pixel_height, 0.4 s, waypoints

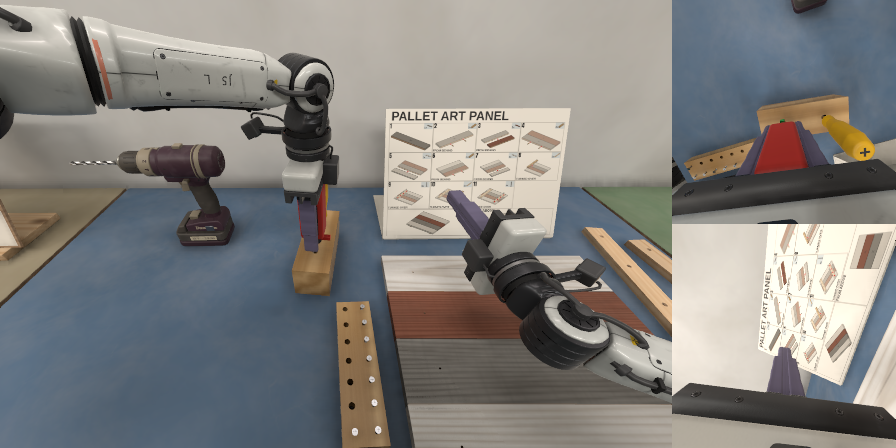R 220 280 406, -10 0 99, 0 100 0, 0. L -41 340 372, 0 100 1, 12 -1 99, 42. Base. Head 0 40. Camera 456, 0 64 77, 100 0 0

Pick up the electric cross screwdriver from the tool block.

R455197176500500500500 L310206180500501500490 B500500500 E500500
